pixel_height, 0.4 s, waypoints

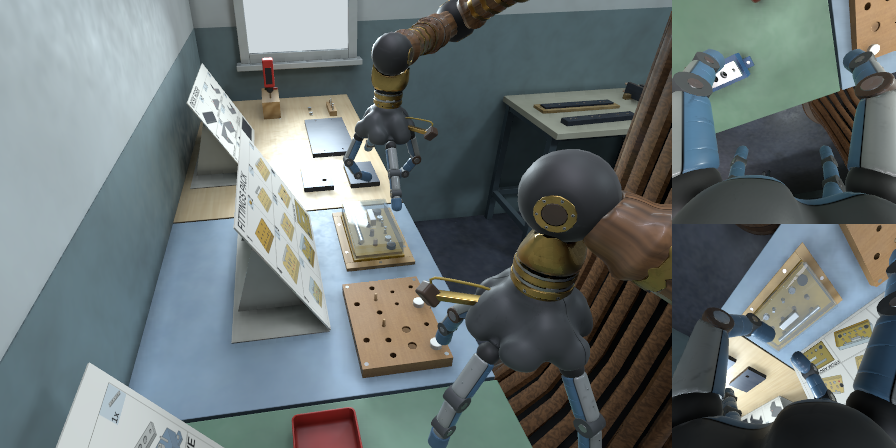R 96 505 937, -5 100 0, -99 -5 -14, 40, tips 0 -30 163, 145 0 158, 0 30 163, -146 0 158. L 203 489 350, 0 100 0, -52 0 85, 195, tips 0 110 179, 110 0 179, 0 -110 179, -110 0 179. Base. Camera 672, -1 56 83, 100 2 0

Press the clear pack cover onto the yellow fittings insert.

R384168193499499500501t500500500i500500501m500500500r500500500 L505391183 B500500500
